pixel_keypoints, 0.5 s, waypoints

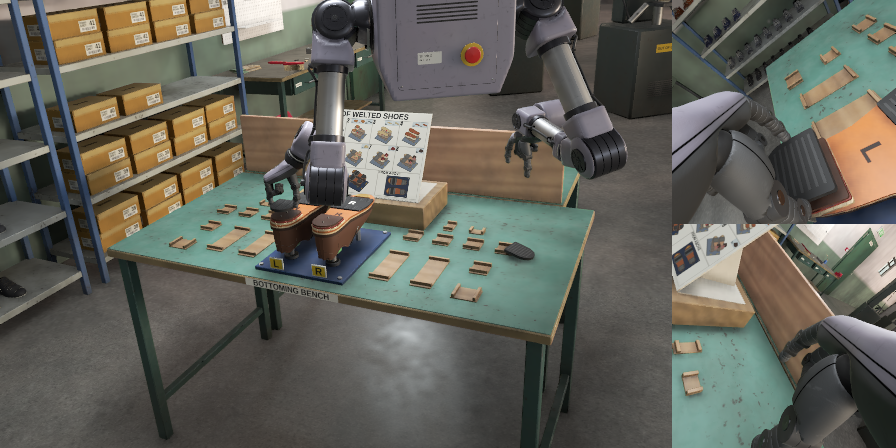R 528 -169 1837, 7 84 54, -24 -51 82, 55, tips 15 -1 124, 25 94 125, 5 43 74, -11 40 66, -27 38 59. L -151 -61 1805, 6 92 38, 94 8 -33, 42, tips 15 -8 124, 24 -87 126, 5 -44 65, -12 -41 58, -27 -39 53. Base. Camera 837, -7 -91 -40

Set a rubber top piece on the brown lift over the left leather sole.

R684354500688421498673402502t500500500i500501500m500500500r500500500l500500500 L442411502454472504439470501t501494500i499507500m500500500r500500500l500500500
